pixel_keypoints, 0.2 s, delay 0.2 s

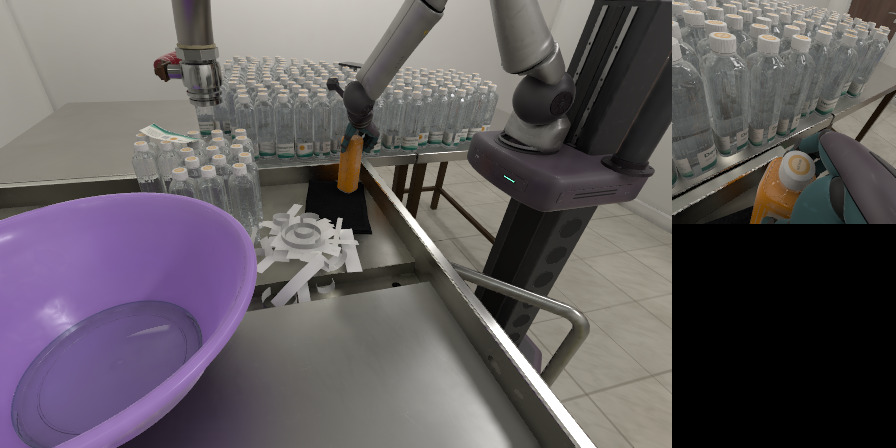R 44 -237 1008, -36 57 74, 65 -42 63, 48, tips 15 16 124, 21 79 126, 4 79 125, -12 78 121, -28 76 110. Camera 530, 4 -82 -57

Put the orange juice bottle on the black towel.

R530335501506388498521378504t500496500i500503500m500504500r500504500l500504500
